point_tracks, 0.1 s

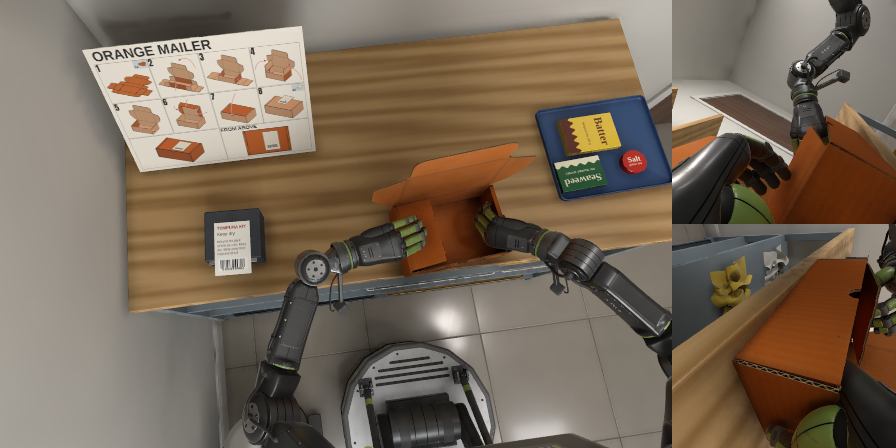R 357 -19 1037, -3 -59 80, -98 16 7, 3, tips 18 41 123, 21 59 124, 5 59 124, -13 59 121, -27 60 109. L 152 28 969, 59 -32 74, -76 9 64, 48, tips 15 -15 124, 21 -78 125, 4 -78 125, -13 -79 122, -28 -81 109. Base. Camera 1026, 1 -24 -97
0: (509.2, 248.0, 0.941)
1: (496.5, 213.7, 1.036)
2: (486.1, 215.3, 1.038)
3: (0.018, 0.041, 0.123)
4: (0.021, 0.059, 0.124)
5: (0.005, 0.059, 0.124)
6: (-0.013, 0.059, 0.121)
7: (-0.027, 0.060, 0.109)
10: (377.2, 257.0, 0.879)
11: (392.7, 237.0, 0.991)
12: (420.4, 234.8, 0.947)
13: (0.015, -0.015, 0.124)
14: (0.021, -0.078, 0.125)
15: (0.004, -0.078, 0.125)
16: (-0.013, -0.079, 0.122)
17: (-0.028, -0.081, 0.109)
base: (0.000, 0.000, 0.000)

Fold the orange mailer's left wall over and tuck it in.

0: (507.3, 249.9, 0.952)
1: (494.6, 215.2, 1.046)
2: (485.8, 216.5, 1.048)
3: (0.020, 0.074, 0.103)
4: (0.020, 0.040, 0.116)
5: (0.005, 0.051, 0.120)
6: (-0.012, 0.057, 0.120)
7: (-0.027, 0.061, 0.109)
10: (383.9, 256.6, 0.875)
11: (393.5, 236.4, 0.990)
12: (422.3, 234.1, 0.952)
14: (0.021, -0.077, 0.126)
16: (-0.013, -0.079, 0.121)
17: (-0.027, -0.081, 0.109)
